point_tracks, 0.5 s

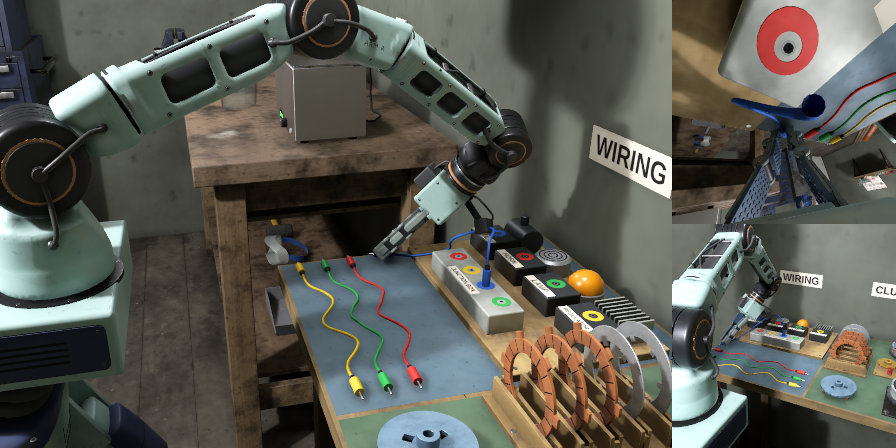R 89 38 1155, -58 59 56, -44 36 -82, 11. Base. Camera 516, -1 -92 -39
0: (433.1, 203.0, 1.088)
1: (390.1, 241.8, 1.168)
2: (383.4, 248.7, 1.143)
base: (0.000, 0.000, 0.000)

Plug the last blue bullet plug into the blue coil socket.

0: (430.2, 167.3, 1.075)
1: (392.8, 217.6, 1.147)
2: (388.8, 221.8, 1.131)
